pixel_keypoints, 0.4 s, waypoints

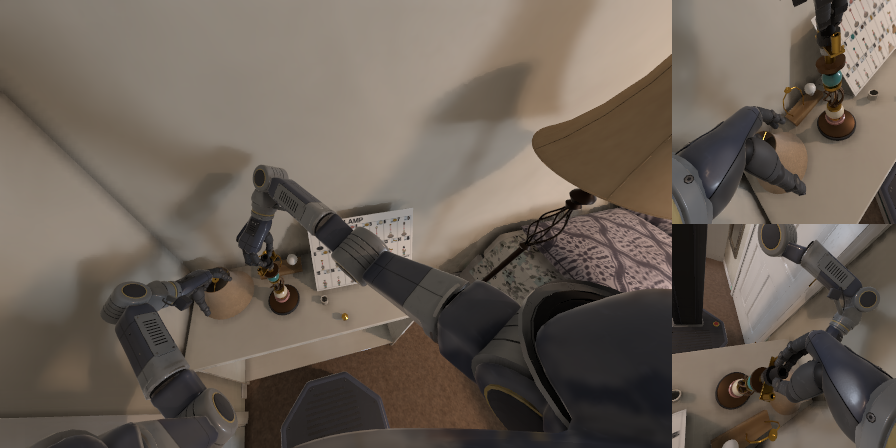R -210 100 659, 0 64 77, -52 66 -54, 15, tips 15 30 124, 24 60 125, 6 60 125, -10 41 58, -21 39 53. L -370 219 699, 20 66 73, -21 75 -62, 96, tips 14 10 124, 24 -103 125, 6 -104 125, -10 -40 66, -22 -39 60. Base. Camera 902, 0 -64 -77

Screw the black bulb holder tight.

R416512500431547490424551509t501512496i499494498m499495498r500500499l500501499 L356575500t500499501i500500500m500500501r500500499l501500499 B499501500
